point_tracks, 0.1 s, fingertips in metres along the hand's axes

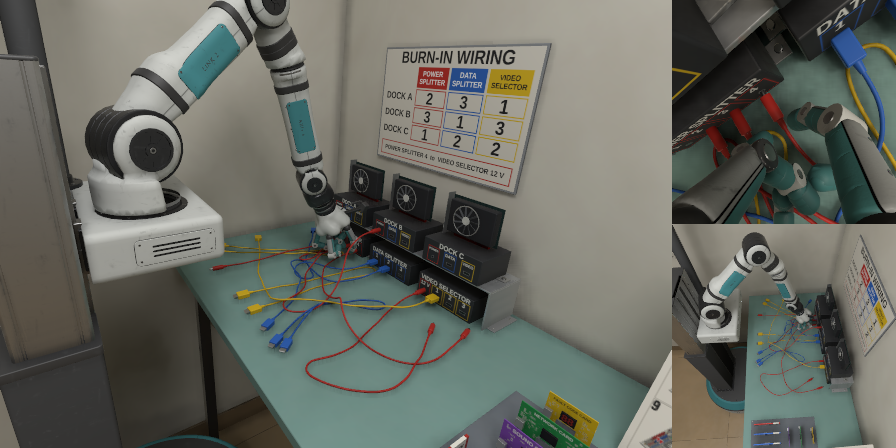R 25 70 1119, 35 73 58, -74 60 -31, 39, tips 0 28 100, 17 -5 147, 16 22 108, -16 22 108, -17 -6 146. Base. Camera 1305, 6 -93 -36
0: (328.9, 216.3, 1.049)
1: (351.0, 240.8, 1.128)
2: (336.2, 253.3, 1.110)
3 thumb: (0.000, 0.028, 0.100)
4 index: (0.017, -0.005, 0.147)
5 middle: (0.016, 0.022, 0.108)
6 ring: (-0.016, 0.022, 0.108)
7 little: (-0.017, -0.006, 0.146)
base: (0.000, 0.000, 0.000)

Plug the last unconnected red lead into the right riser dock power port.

0: (329.7, 219.8, 1.054)
1: (351.4, 244.2, 1.133)
2: (336.7, 256.5, 1.115)
4 index: (0.017, -0.006, 0.147)
7 little: (-0.018, -0.006, 0.147)
